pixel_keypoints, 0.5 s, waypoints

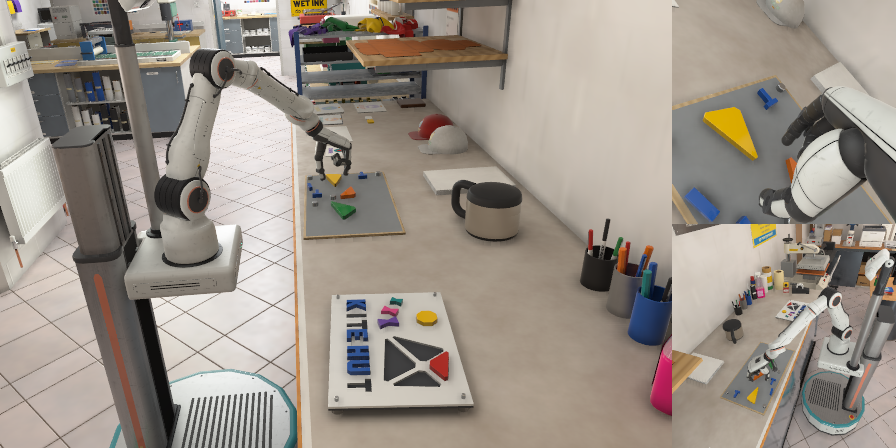R -6 -189 2000, 4 90 43, 89 -22 40, 47, tips 22 20 177, 22 113 178, 9 62 106, -14 57 94, -30 56 84. Base. Camera 764, -4 -90 -43

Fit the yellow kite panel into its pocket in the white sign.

R496371550491417550503413549t500500500i500500500m500500500r500500500l500500500 B500500500
